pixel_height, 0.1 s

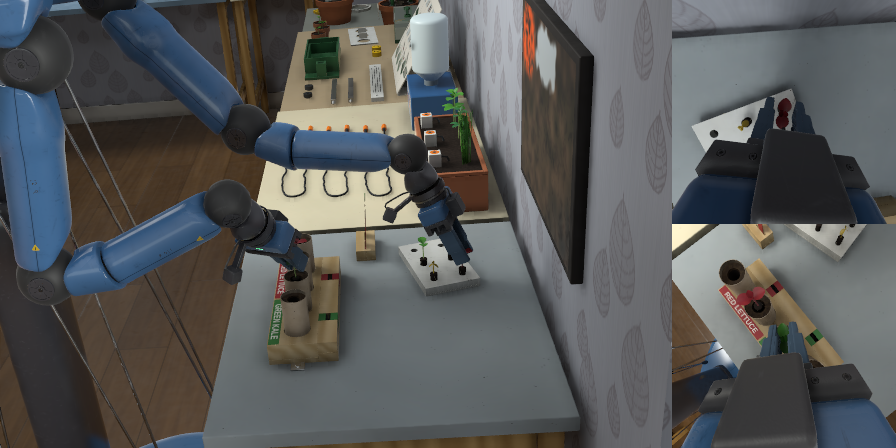R -137 744 1344, 37 78 50, 86 -8 -51, 15. L 173 816 1459, 42 90 -13, -29 0 -96, 28. Base. Camera 880, -4 45 89, 100 9 0

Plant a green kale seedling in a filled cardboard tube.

R294260136500500500510 L461252065500501500485 B500500500
